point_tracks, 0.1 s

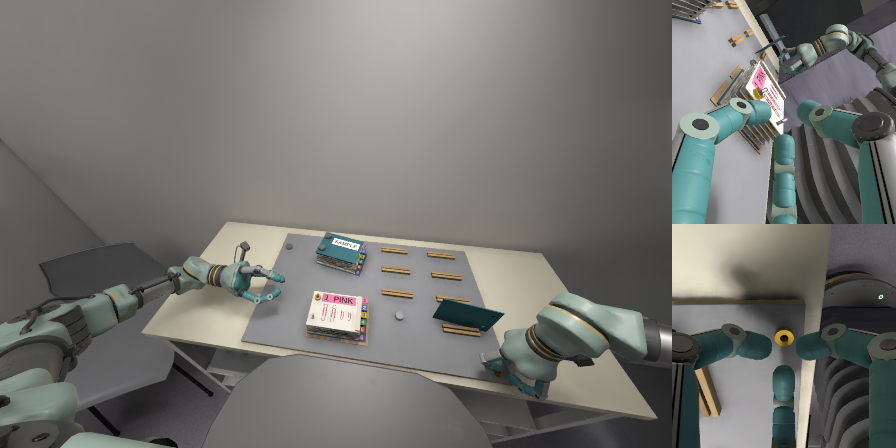R 384 335 515, 0 75 66, -63 52 -58, 21, tips 0 -19 133, 16 9 132, -16 9 133. L -159 159 605, 99 10 -11, 0 -75 -66, 25, tips 0 21 147, 18 -10 146, -18 -10 146. Base. Camera 630, 0 -75 -67
0: (532.8, 349.5, 0.435)
1: (503.8, 361.0, 0.527)
2: (500.4, 377.2, 0.503)
3: (0.000, -0.019, 0.133)
4: (0.016, 0.009, 0.132)
5: (-0.016, 0.009, 0.133)
10: (234.3, 276.7, 0.618)
11: (274.7, 277.2, 0.590)
12: (277.6, 286.7, 0.620)
13: (0.000, 0.021, 0.147)
14: (0.018, -0.010, 0.146)
15: (-0.018, -0.010, 0.146)
base: (0.000, 0.000, 0.000)

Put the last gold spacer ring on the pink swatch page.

0: (526.9, 352.7, 0.449)
1: (499.6, 363.7, 0.540)
2: (496.3, 379.2, 0.516)
3: (0.000, -0.017, 0.133)
4: (0.015, 0.008, 0.132)
5: (-0.014, 0.008, 0.133)
10: (234.4, 276.7, 0.618)
11: (274.7, 277.1, 0.590)
12: (277.6, 286.7, 0.620)
13: (0.000, 0.020, 0.147)
